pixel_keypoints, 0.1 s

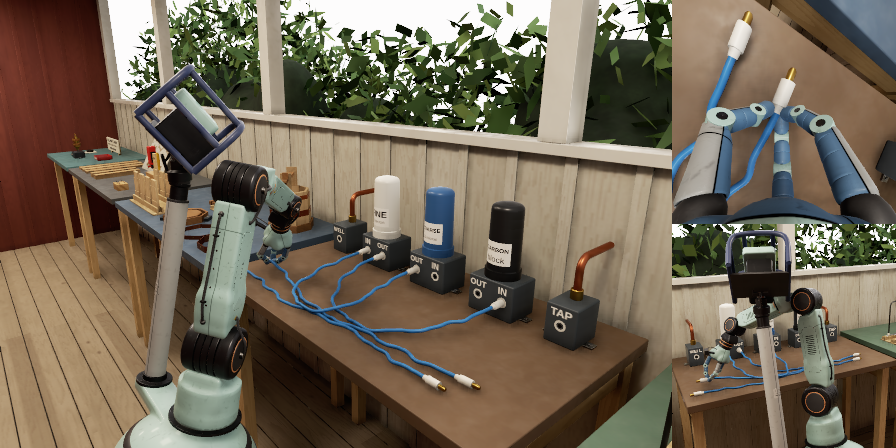R -203 113 1585, -22 69 69, 82 -25 51, 4, tips 0 -21 145, 4 1 146, -5 -1 146. Base. Camera 607, -2 -96 -29

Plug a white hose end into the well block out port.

R443492495432534494448528500t500527485i466482467m535483467 B500500500
